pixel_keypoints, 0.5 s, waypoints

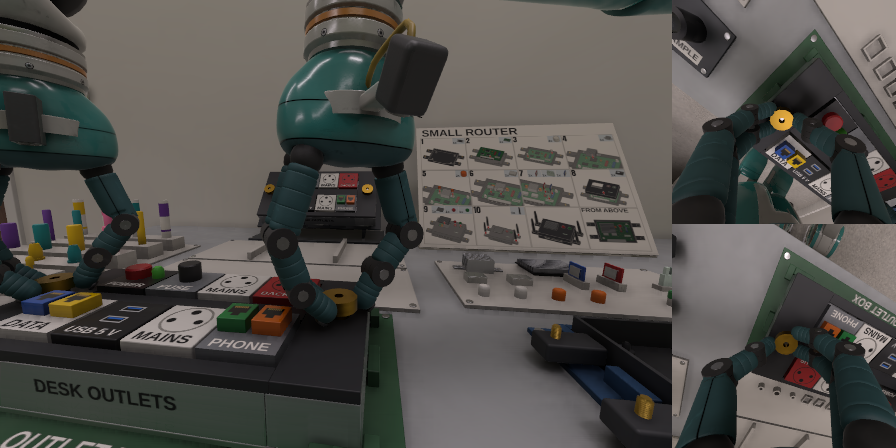R 4 47 191, -4 99 13, -94 1 -34, 16, tips 0 -17 145, 12 16 146, -12 17 146. L -229 42 226, -3 99 14, 82 -6 57, 15, tips 0 16 145, 12 -16 146, -12 -16 146. Base. Camera 135, 0 -99 -16

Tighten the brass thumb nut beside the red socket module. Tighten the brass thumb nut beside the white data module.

R509326458514608419493592566t500517493i500488495m500486495 L195346466225579427218572562t500483493i500512496m500513495 B500500500
